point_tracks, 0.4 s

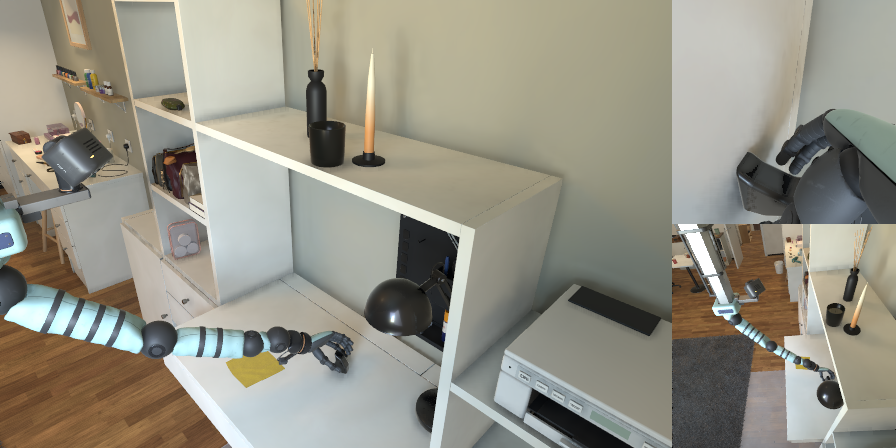R 17 432 1414, 77 64 1, 34 -42 84, 56, tips 15 11 124, 24 82 126, 5 82 125, -14 83 122, -36 83 109. Base. Camera 1056, 0 -89 -45
0: (311.3, 335.6, 1.413)
1: (336.5, 368.0, 1.382)
2: (344.4, 351.7, 1.446)
3: (0.015, 0.011, 0.124)
4: (0.024, 0.082, 0.126)
5: (0.005, 0.082, 0.125)
6: (-0.014, 0.083, 0.122)
7: (-0.036, 0.083, 0.109)
base: (0.000, 0.000, 0.000)

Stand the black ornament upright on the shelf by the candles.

0: (311.3, 335.6, 1.412)
1: (337.1, 366.8, 1.387)
2: (343.8, 352.9, 1.441)
3: (0.015, 0.017, 0.124)
4: (0.024, 0.076, 0.126)
5: (0.005, 0.076, 0.125)
6: (-0.014, 0.076, 0.122)
7: (-0.034, 0.075, 0.109)
